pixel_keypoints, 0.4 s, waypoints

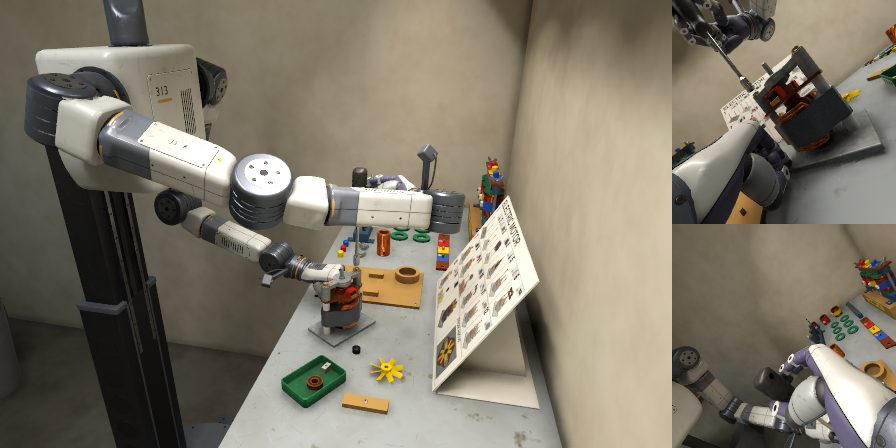R 53 -76 978, -91 -2 42, 40 -33 85, 26, tips 15 23 124, 23 64 125, 7 65 125, -10 43 56, -22 41 51. L 29 200 1130, 59 80 7, -70 47 53, 0, tips 21 -44 80, 17 -50 125, 6 -44 74, -10 -41 66, -22 -39 60. Base. Camera 644, -1 -92 -39

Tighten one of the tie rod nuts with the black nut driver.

R581450502523453509528449496t502524493i498488496m499489496r500500500l500500500 L483570504508630506514625506t500500500i500500500m500500500r500500500l500500499 B500500500
